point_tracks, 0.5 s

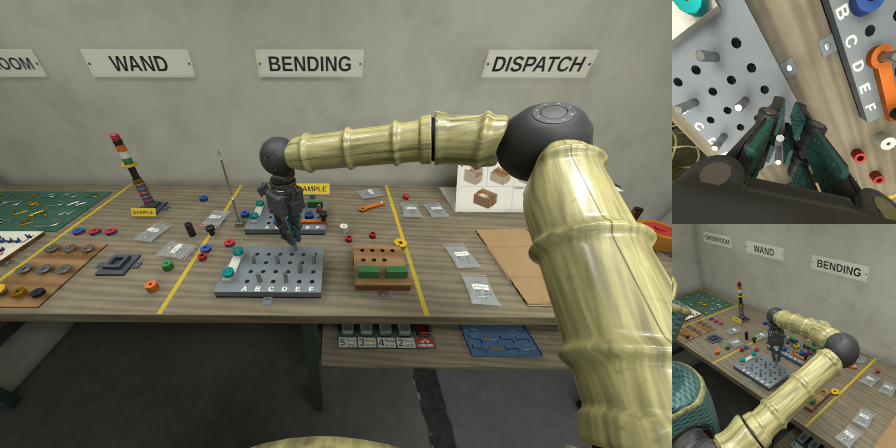R -128 31 715, 0 80 61, 72 -42 55, 10. Base. Head 7 37. Camera 1322, 0 -80 -60
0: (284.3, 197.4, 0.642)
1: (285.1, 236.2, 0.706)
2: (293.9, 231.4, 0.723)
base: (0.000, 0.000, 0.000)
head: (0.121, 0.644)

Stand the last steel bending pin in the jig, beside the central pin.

0: (280.2, 200.6, 0.646)
1: (282.8, 238.0, 0.714)
2: (288.6, 234.8, 0.725)
